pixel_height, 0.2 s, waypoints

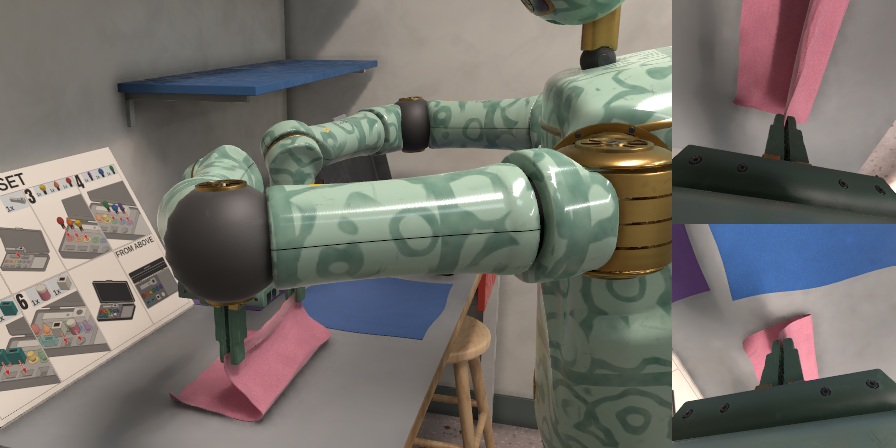R -64 391 1013, 0 100 1, 95 0 -32, 3. L -130 391 814, 0 100 -1, 95 -1 -32, 3. Base. Camera 469, 0 27 96, 100 1 0

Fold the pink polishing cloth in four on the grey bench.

R283298065500500501503 L218359065500500501503 B500500500
